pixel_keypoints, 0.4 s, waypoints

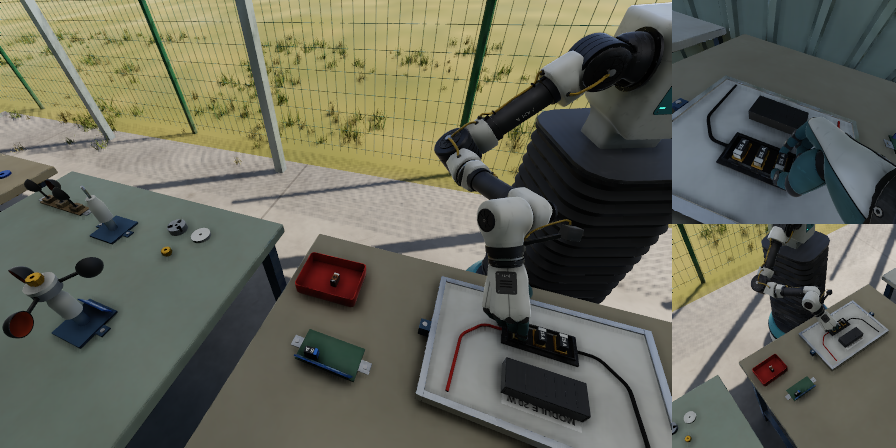R 365 200 614, 45 72 53, -40 70 -60, 12, tips 15 28 124, 15 65 125, 6 45 63, -10 43 56, -22 42 51. Base. Camera 1442, -7 -73 -68

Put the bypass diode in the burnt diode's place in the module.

R670596517684646497684660508t501514496i502487496m500500500r500500500l500500500 B500500500
